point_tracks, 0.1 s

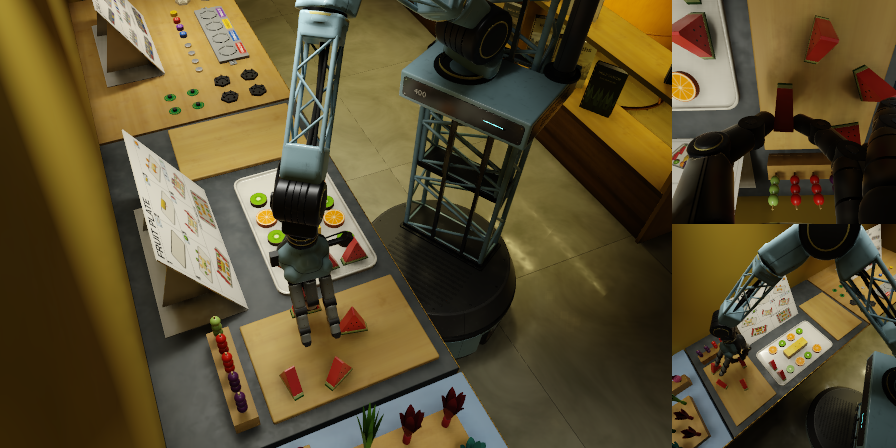R -64 143 1200, -1 67 75, 32 71 -63, 18, tips 0 -22 176, 30 111 168, 0 19 179, -30 109 169. Base. Camera 1129, 0 -66 -75
0: (302.3, 255.7, 1.111)
1: (301.7, 284.4, 1.212)
2: (306.9, 298.6, 1.188)
3: (0.000, -0.022, 0.176)
4: (0.030, 0.111, 0.168)
5: (0.000, 0.019, 0.179)
6: (-0.030, 0.109, 0.169)
base: (0.000, 0.000, 0.000)

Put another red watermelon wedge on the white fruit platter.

0: (307.2, 236.4, 1.151)
1: (307.6, 267.8, 1.248)
2: (311.0, 275.9, 1.234)
3: (0.000, -0.018, 0.175)
4: (0.030, 0.115, 0.164)
5: (0.000, 0.012, 0.177)
